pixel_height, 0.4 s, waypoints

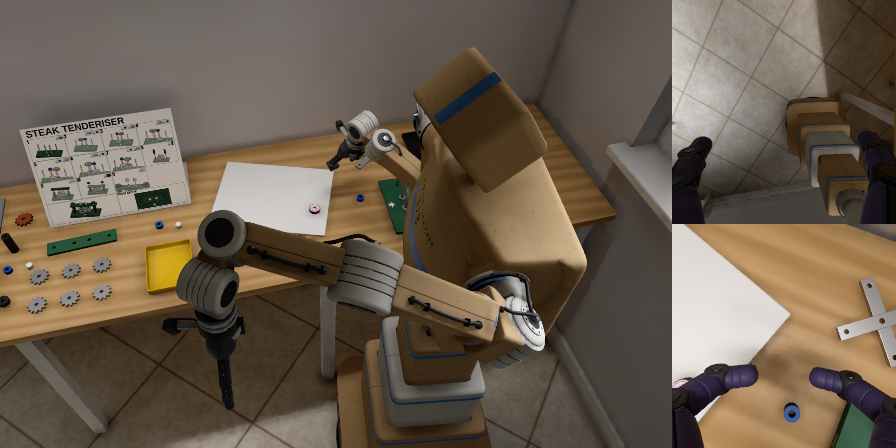R 41 1233 1259, -20 93 32, 84 -1 54, 40, tips 0 -29 130, 0 28 130. L -169 899 433, 0 100 0, -8 0 100, 126, tips 0 75 146, 0 -74 147. Base. Camera 1336, 1 77 64, 100 -1 0

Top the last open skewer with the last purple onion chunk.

R315194072496501498499i500500500 L230360437500500500500 B500500500
